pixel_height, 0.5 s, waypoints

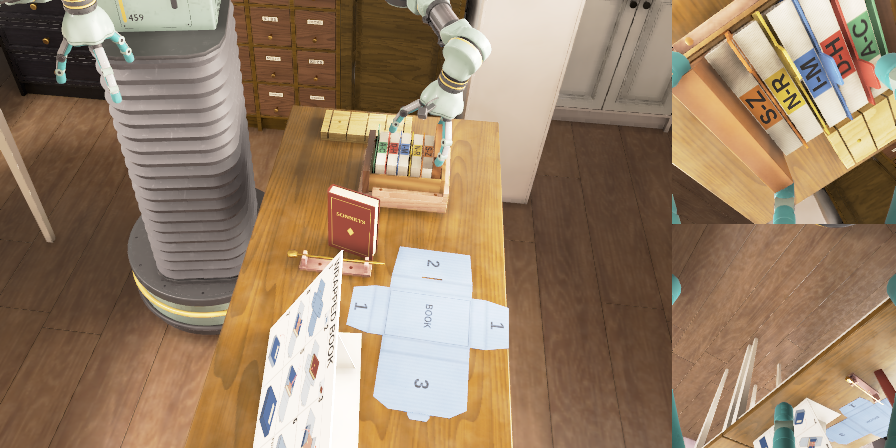R -474 750 1137, 0 100 0, 100 0 4, 142, tips 0 -82 147, 71 41 147, -71 41 147. L 200 944 1182, -26 96 4, -95 -27 15, 134, tips 0 74 147, 66 -37 146, -66 -37 146. Base. Camera 1098, 0 72 69, 100 0 0

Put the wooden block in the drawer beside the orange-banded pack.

R101075348 L423143134500500500485t500500500i471504504m529504504 B499500500
